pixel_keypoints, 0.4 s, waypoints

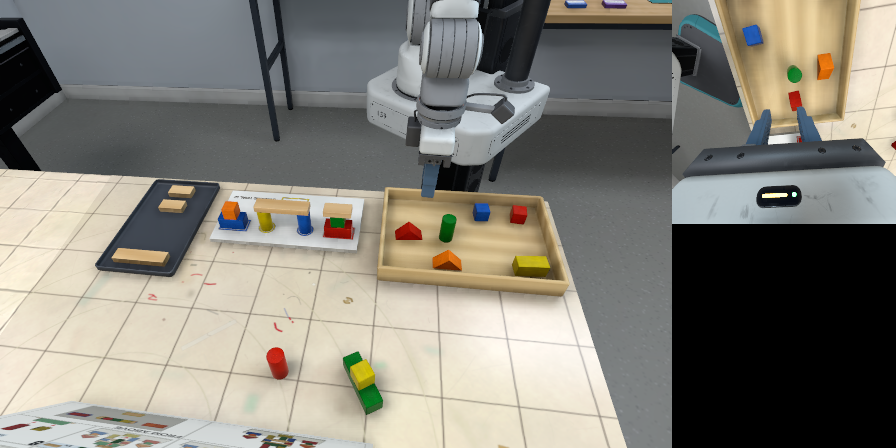R 157 -72 695, 4 70 71, -18 70 -69, 37. Base. Camera 566, -4 -71 -71

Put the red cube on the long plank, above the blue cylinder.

R698360545676433538678463541 B500500500
